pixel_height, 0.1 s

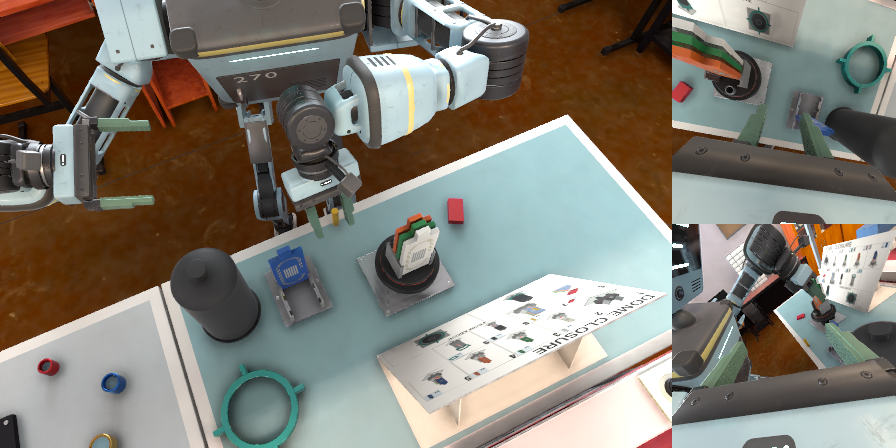R -328 602 432, 96 23 18, 10 31 -95, 110. L -37 713 376, 14 94 -31, -91 0 -42, 46. Base. Camera 951, -4 88 46, 100 5 0

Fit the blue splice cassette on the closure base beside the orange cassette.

R143161348 L303231221500500500500
